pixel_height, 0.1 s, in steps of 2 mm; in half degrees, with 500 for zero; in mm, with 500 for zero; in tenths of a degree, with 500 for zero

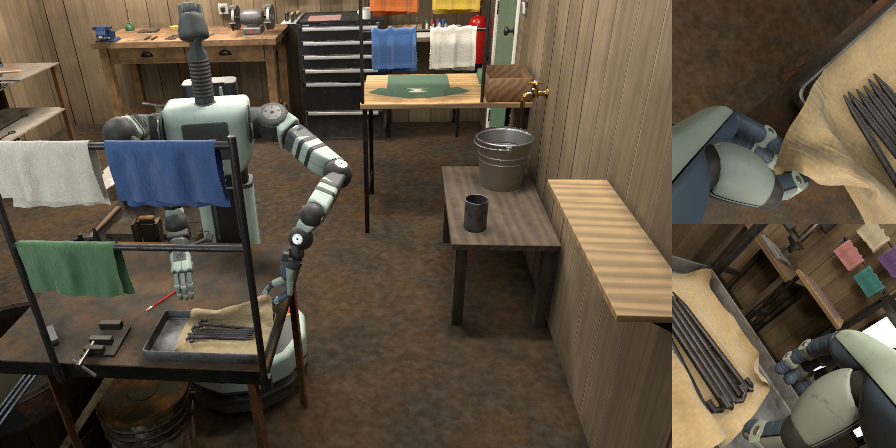R -438 899 1309, 9 95 -29, 19 -30 -93, 46, tips 13 10 104, 17 69 106, 4 69 105, -10 69 102. L -245 955 1344, -89 41 -21, -45 -87 19, 3, tips 13 -32 104, 18 -47 105, 4 -47 105, -11 -47 102. Base. Camera 1724, -2 47 88, 100 4 0

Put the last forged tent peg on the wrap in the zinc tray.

R189291412500500500499t500500500i500501500m500500500r500500500 L263298384500500500504t500502500i500499500m500498500r500500500 B500500500
